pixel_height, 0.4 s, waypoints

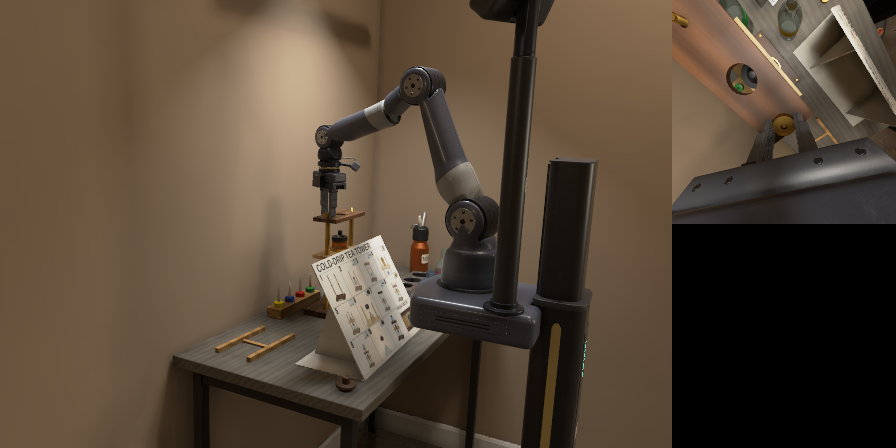R -15 285 1742, 1 100 0, 59 -1 -81, 29. Base. Camera 614, 0 18 98, 100 -3 0

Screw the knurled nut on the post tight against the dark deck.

R327211330500608500494 B500500500
